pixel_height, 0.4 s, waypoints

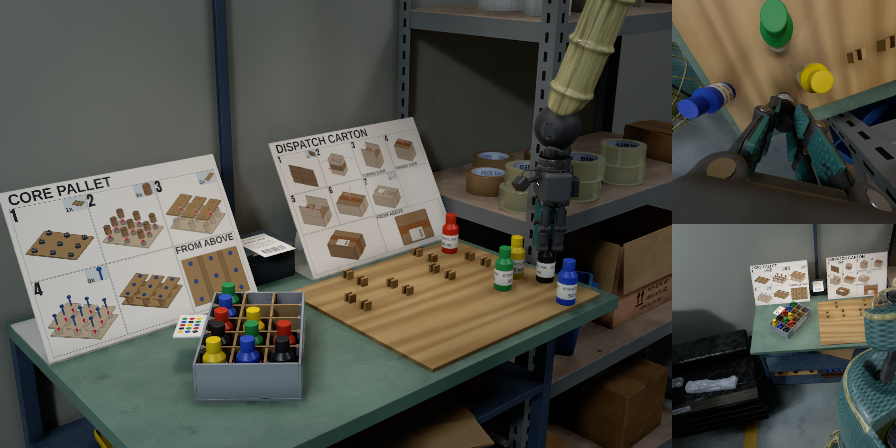R 423 572 1536, 1 100 0, -1 0 100, 20. Base. Camera 670, 0 33 94, 100 0 0

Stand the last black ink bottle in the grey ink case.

R548227123500500500495 B500500500
